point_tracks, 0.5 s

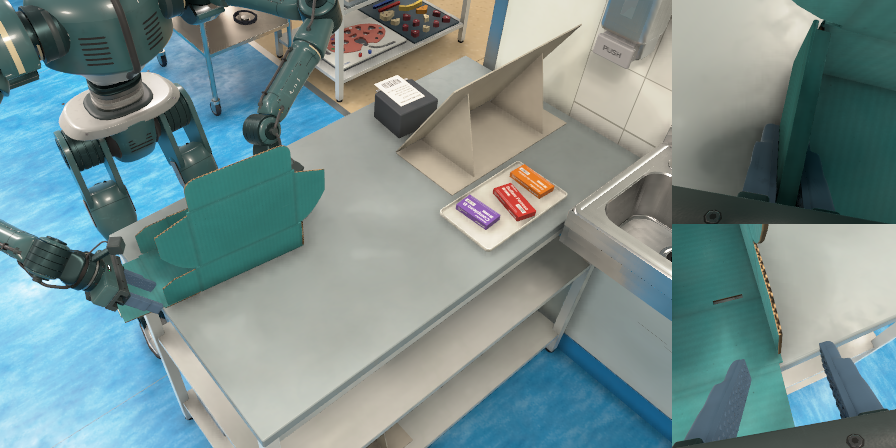R -353 138 1211, 66 38 65, 41 54 -73, 56. L -106 -10 1377, 21 87 44, -85 39 -35, 10. Base. Camera 1888, -1 -68 -73
0: (93.8, 274.4, 1.133)
1: (146.8, 282.9, 1.238)
2: (154.5, 307.8, 1.183)
10: (272.0, 168.4, 1.324)
11: (279.9, 221.2, 1.372)
12: (292.2, 215.9, 1.383)
base: (0.000, 0.000, 0.000)

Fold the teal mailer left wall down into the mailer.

0: (96.1, 273.7, 1.136)
1: (148.1, 283.2, 1.242)
2: (155.9, 307.9, 1.186)
10: (271.7, 169.2, 1.328)
11: (281.3, 222.1, 1.373)
12: (292.3, 217.3, 1.382)
